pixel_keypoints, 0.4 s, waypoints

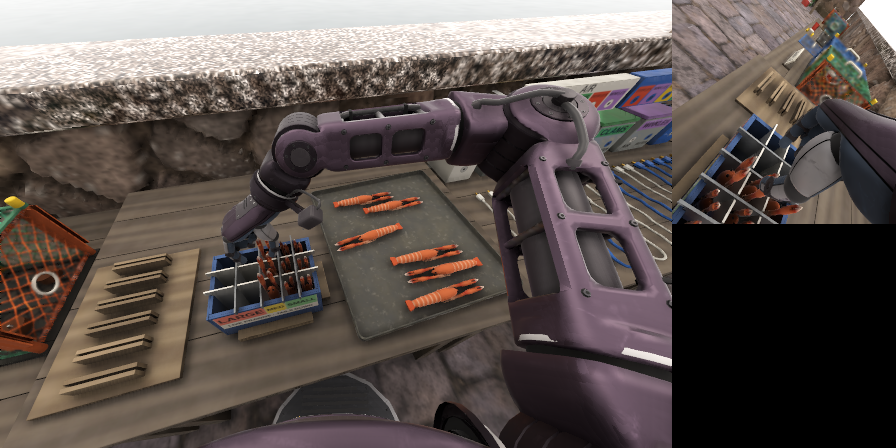R -132 52 374, 0 67 74, -96 19 -18, 22, tips 12 15 104, 13 63 105, 5 37 62, -8 34 56, -17 33 50. Base. Head -1 50. Camera 521, 0 -64 -77

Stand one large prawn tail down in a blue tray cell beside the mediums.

R407457523441535515414541520t501498500i500502500m500500500l500500500 B500500500
